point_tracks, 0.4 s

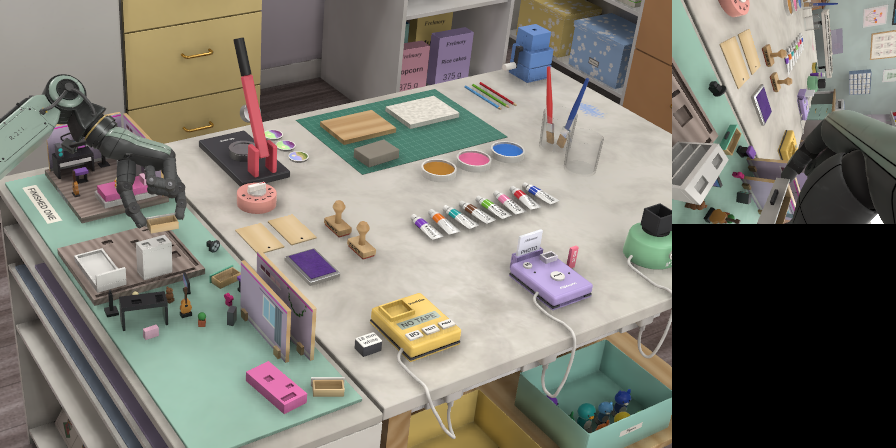R -313 -18 1937, 27 95 -15, 90 -19 40, 33, tips 20 21 148, 19 91 150, 8 54 75, -13 51 68. Camera 1951, 5 -85 -53
0: (142.6, 149.4, 1.955)
1: (144.4, 215.8, 1.927)
2: (173.0, 210.3, 1.948)
3: (0.020, 0.021, 0.148)
4: (0.019, 0.091, 0.150)
5: (0.008, 0.054, 0.075)
6: (-0.013, 0.051, 0.068)

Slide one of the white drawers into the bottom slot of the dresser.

0: (116.8, 162.3, 2.048)
1: (130.3, 223.5, 2.023)
2: (148.6, 218.3, 2.044)
3: (0.020, 0.028, 0.148)
4: (0.020, 0.083, 0.149)
5: (0.008, 0.054, 0.076)
